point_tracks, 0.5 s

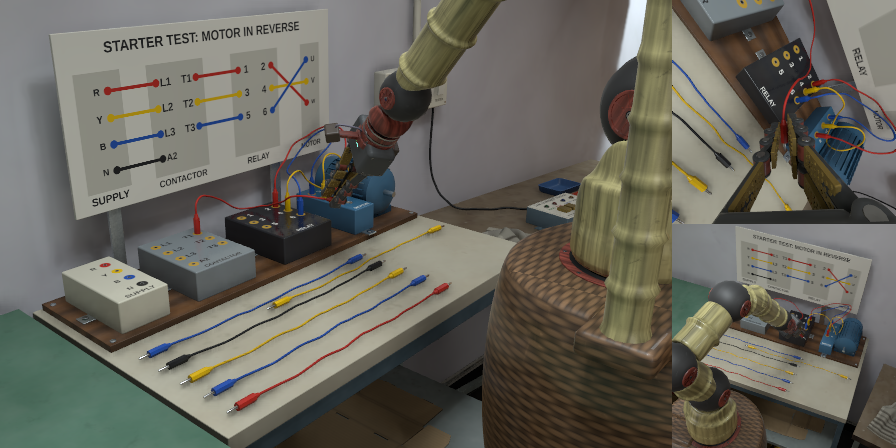R 1 -53 1351, -39 54 75, -17 -84 51, 11. Base. Camera 561, -1 -93 -35
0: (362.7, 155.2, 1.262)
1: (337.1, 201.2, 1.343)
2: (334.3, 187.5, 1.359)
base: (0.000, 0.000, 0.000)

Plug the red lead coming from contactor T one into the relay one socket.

0: (334.5, 179.1, 1.230)
1: (296.6, 197.8, 1.324)
2: (301.0, 189.1, 1.333)
